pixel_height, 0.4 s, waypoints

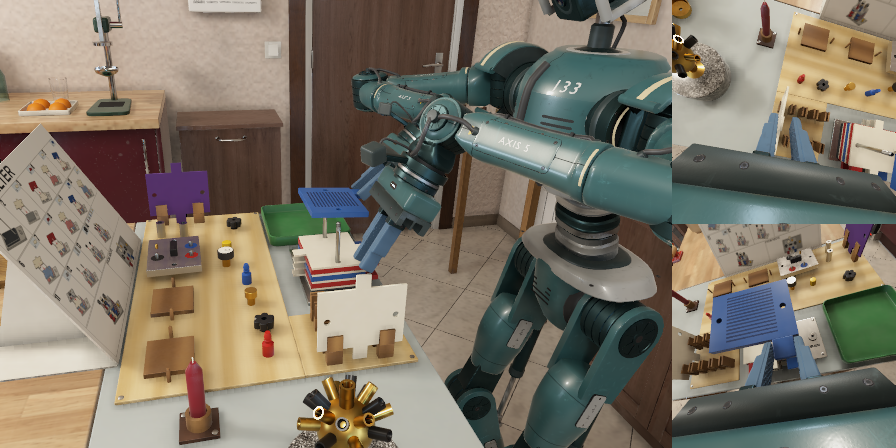R 58 365 966, -72 66 -20, -24 4 97, 29. L 51 350 661, -48 87 -12, -24 0 97, 18. Base. Camera 522, 1 41 91, 100 -2 0

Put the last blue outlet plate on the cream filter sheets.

R360205124500500500471 L366258171
